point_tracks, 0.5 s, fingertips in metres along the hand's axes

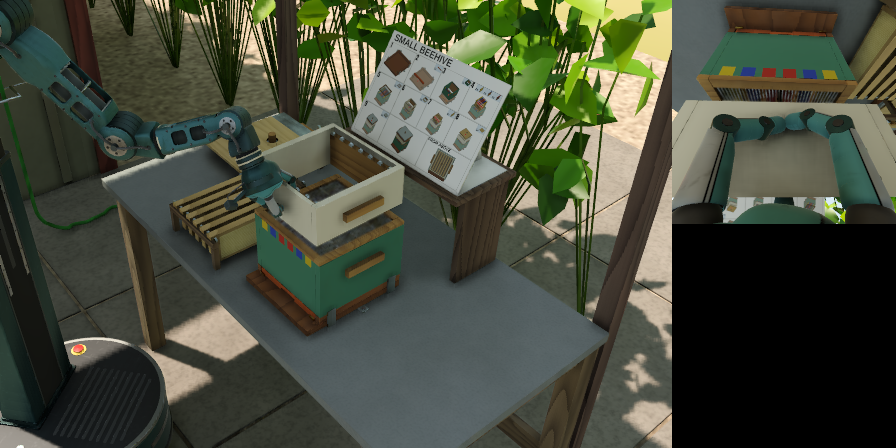R -131 -40 1803, 32 54 78, -23 -75 62, 17, tips 0 -7 142, 9 5 145, -29 17 153. Base. Camera 1360, 1 -80 -61
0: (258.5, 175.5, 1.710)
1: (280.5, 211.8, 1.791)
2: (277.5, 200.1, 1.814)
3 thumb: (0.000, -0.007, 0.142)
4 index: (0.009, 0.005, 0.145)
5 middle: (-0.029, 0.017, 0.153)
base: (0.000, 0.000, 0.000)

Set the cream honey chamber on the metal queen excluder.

0: (258.8, 187.1, 1.720)
1: (282.2, 218.4, 1.807)
2: (280.4, 211.3, 1.821)
3 thumb: (0.000, 0.001, 0.138)
4 index: (-0.012, -0.007, 0.128)
5 middle: (0.015, -0.009, 0.122)
base: (0.000, 0.000, -0.001)
